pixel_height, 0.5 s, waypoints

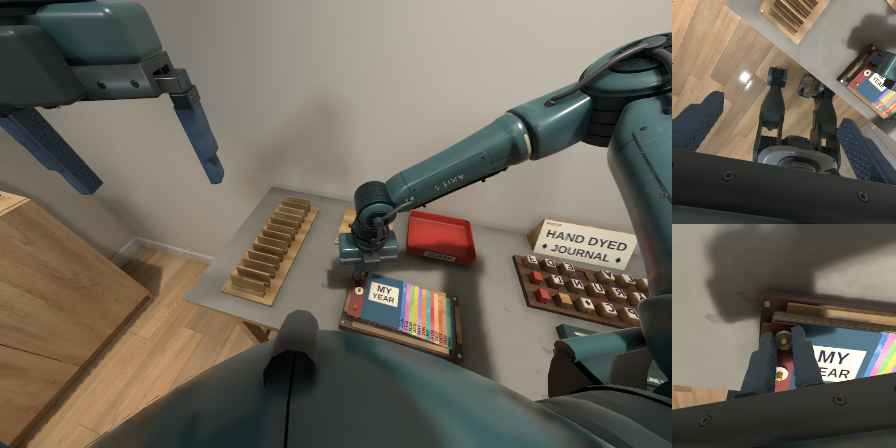R 62 450 272, 0 100 0, 100 0 8, 16. L -184 127 189, 0 100 0, 99 0 14, 110. Base. Head -8 47. Camera 527, 0 73 69, 100 0 0

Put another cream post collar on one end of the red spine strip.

R362272076500500500515 L149173400 B500500500
